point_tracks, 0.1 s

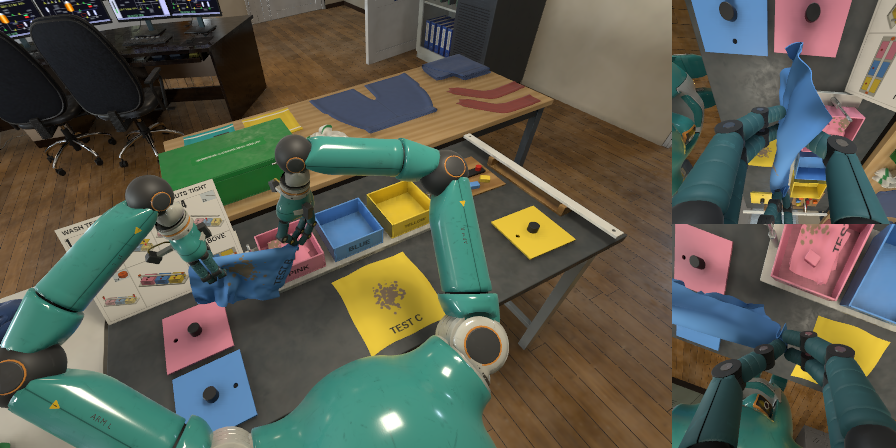R -94 36 794, -7 70 71, 68 -49 55, 0, tips 0 -7 144, 12 6 145, -12 7 146. L -263 104 747, 22 64 74, -43 -61 66, 0, tips 0 7 144, 12 -6 146, -12 -5 146. Base. Camera 850, -9 -70 -71
0: (294.3, 199.9, 0.708)
1: (291.7, 240.4, 0.788)
2: (298.1, 236.0, 0.799)
3: (0.000, -0.007, 0.144)
4: (0.012, 0.006, 0.145)
5: (-0.012, 0.007, 0.146)
10: (185.9, 236.7, 0.659)
11: (214.4, 266.9, 0.754)
12: (216.2, 273.4, 0.740)
13: (0.000, 0.007, 0.144)
14: (0.012, -0.006, 0.146)
15: (-0.012, -0.005, 0.146)
base: (0.000, 0.000, 0.000)

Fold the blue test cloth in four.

3: (0.000, 0.000, 0.141)
4: (0.012, 0.002, 0.143)
5: (-0.012, 0.001, 0.143)
10: (185.8, 236.7, 0.659)
11: (214.3, 266.9, 0.754)
12: (216.1, 273.4, 0.740)
13: (0.000, 0.001, 0.141)
14: (0.012, 0.000, 0.143)
15: (-0.012, 0.000, 0.143)
base: (-0.003, 0.000, 0.000)
